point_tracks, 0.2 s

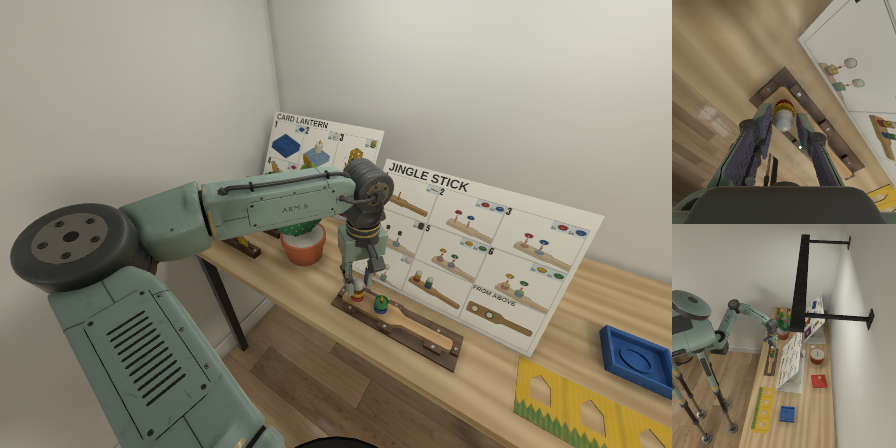R 50 126 593, 0 78 62, 96 -17 22, 32. Base. Camera 545, 0 -78 -62
0: (360.7, 239.7, 0.518)
1: (346.1, 282.4, 0.587)
2: (368.4, 277.2, 0.598)
base: (0.000, 0.000, 0.000)

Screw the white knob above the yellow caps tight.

0: (360.8, 239.8, 0.518)
1: (349.0, 286.2, 0.579)
2: (365.4, 273.7, 0.607)
